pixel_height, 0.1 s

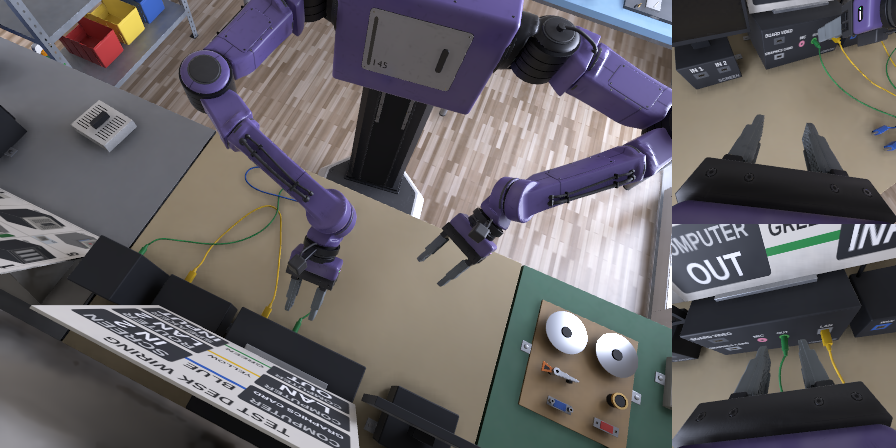R -22 761 141, -25 68 -69, -93 4 38, 40. L 253 743 222, -59 66 -46, -55 9 83, 55. Base. Camera 869, 6 92 39, 100 -6 0

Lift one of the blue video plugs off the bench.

R299274138507475473500 L409255099497535495500 B500500500
